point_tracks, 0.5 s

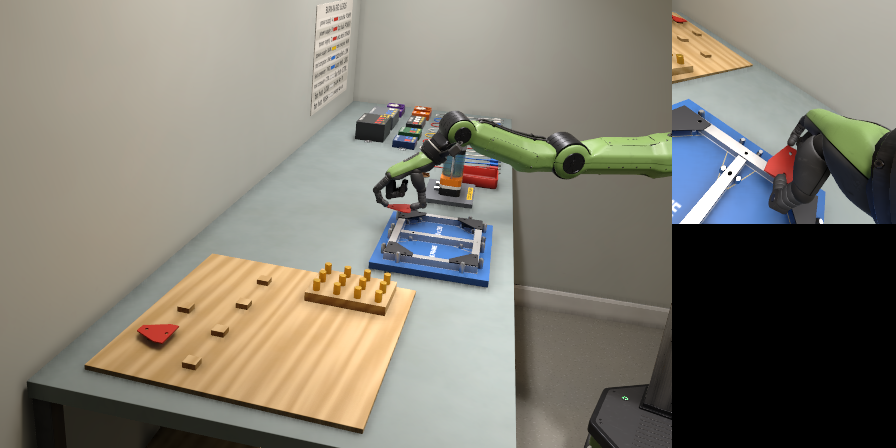R 143 -32 1581, -11 96 25, -99 -13 9, 30, tips 16 16 108, 16 78 108, 6 44 65, -10 42 58. Base. Camera 592, 7 -93 -36
0: (404.7, 156.7, 1.551)
1: (408.8, 210.1, 1.579)
2: (386.8, 207.3, 1.583)
3: (0.016, 0.016, 0.108)
4: (0.016, 0.078, 0.108)
5: (0.006, 0.044, 0.065)
6: (-0.010, 0.042, 0.058)
base: (0.000, 0.000, 0.000)

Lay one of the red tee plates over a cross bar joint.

0: (418.9, 159.7, 1.519)
1: (420.1, 213.5, 1.549)
2: (404.3, 211.5, 1.553)
3: (0.016, 0.019, 0.107)
4: (0.016, 0.075, 0.108)
